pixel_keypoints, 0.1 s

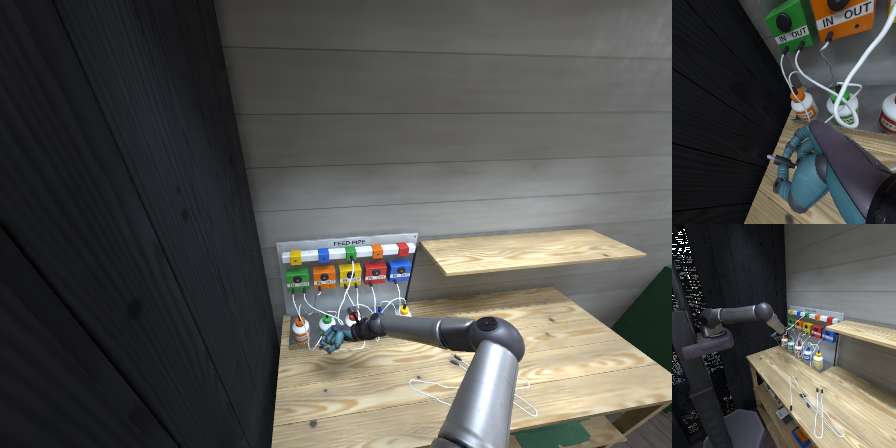R -51 458 819, -72 65 -24, -38 -9 92, 1, tips 18 35 106, 18 57 108, 6 45 63, -10 42 56, -22 41 51. Base. Camera 1011, 0 -88 -47

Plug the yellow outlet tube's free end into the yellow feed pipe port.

R507640499481672510480670498t502519487i505480486m500500500r500499501l500500500 B500500500
